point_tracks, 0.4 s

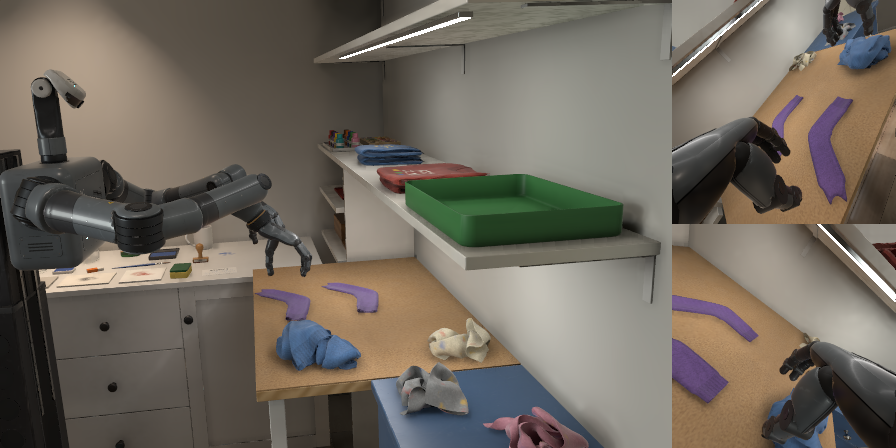R -128 118 1595, 4 98 22, 100 -4 4, 67, tips 17 5 124, 27 88 125, 6 90 125, -16 90 121. L -224 50 1924, 3 97 23, -95 -4 30, 44, tips 17 -16 124, 26 -76 125, 6 -77 125, -15 -77 121. Base. Camera 1463, -4 -97 -22
0: (283.4, 223.5, 1.569)
1: (269.1, 269.3, 1.593)
2: (302.6, 267.8, 1.596)
3: (0.017, 0.005, 0.124)
4: (0.027, 0.088, 0.125)
5: (0.006, 0.090, 0.125)
6: (-0.016, 0.090, 0.121)
10: (261.2, 201.5, 1.897)
11: (254.1, 238.5, 1.934)
12: (272.8, 239.5, 1.915)
13: (0.017, -0.016, 0.124)
14: (0.026, -0.076, 0.125)
15: (0.006, -0.077, 0.125)
16: (-0.015, -0.077, 0.121)
base: (0.000, 0.000, 0.000)

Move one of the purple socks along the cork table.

0: (292.1, 236.9, 1.634)
1: (277.6, 280.7, 1.659)
2: (311.0, 279.2, 1.661)
3: (0.017, 0.003, 0.123)
4: (0.027, 0.090, 0.125)
5: (0.006, 0.091, 0.125)
6: (-0.017, 0.090, 0.121)
10: (268.6, 218.6, 1.886)
11: (263.6, 255.1, 1.928)
12: (278.7, 257.2, 1.898)
13: (0.017, -0.018, 0.124)
14: (0.026, -0.074, 0.125)
15: (0.006, -0.075, 0.125)
16: (-0.015, -0.076, 0.121)
